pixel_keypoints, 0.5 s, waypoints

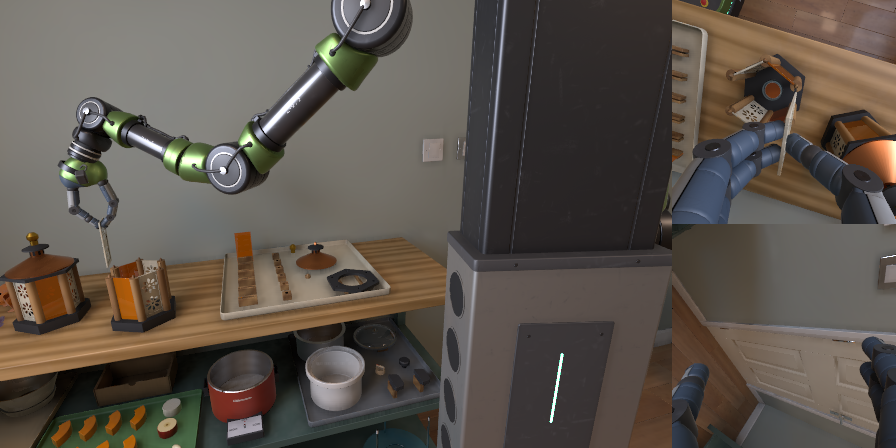R 558 -92 1086, 10 27 96, 3 -96 27, 126, tips 0 -75 146, 12 74 147, -12 74 147. L -551 -7 859, 13 94 32, -89 25 -37, 0, tips 0 8 145, 12 -6 146, -12 -8 146. Base. Camera 487, -3 -96 -29

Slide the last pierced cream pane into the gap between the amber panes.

R703429501688487501683418501i500500500m500500500 L253471521267544523277540522t500492497i500507497m500506497
